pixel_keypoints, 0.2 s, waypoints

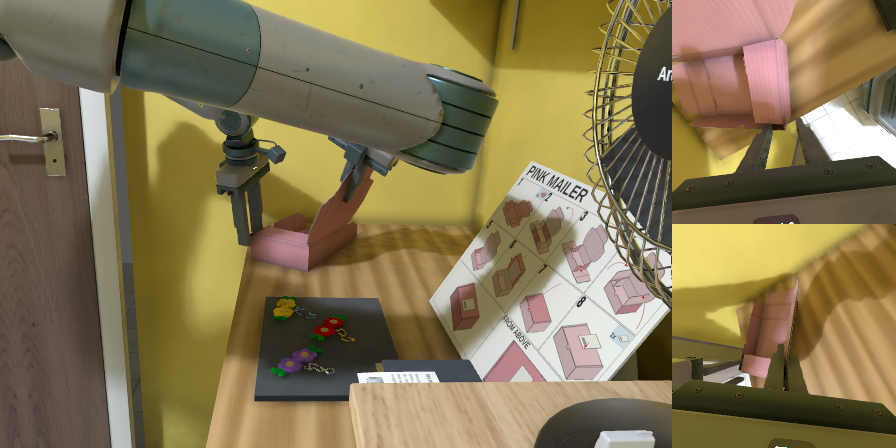R 20 -62 1085, -24 60 76, 80 56 -20, 3. L -178 19 1123, 1 86 51, -36 48 -80, 44. Base. Camera 416, 5 -95 -30

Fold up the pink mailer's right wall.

R522397504500454502507462504 L412442501410533495426509500 B500500500
